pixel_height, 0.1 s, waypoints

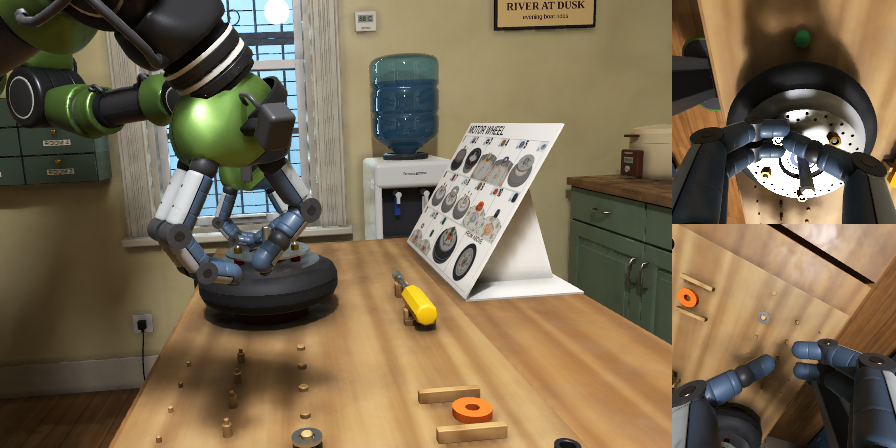R -76 115 414, 0 100 0, -81 0 -59, 16, tips 0 -17 130, 12 16 131, -12 16 131. L -130 180 815, -2 100 0, 100 2 -1, 0, tips 0 7 127, 12 -4 128, -12 -5 129. Base. Camera 284, -1 18 98, 100 4 0

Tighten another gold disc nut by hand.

R242276169501498500501t500501500i500500500m500500500 L253246104500524497500t500495497i500501499m500502498 B500500500
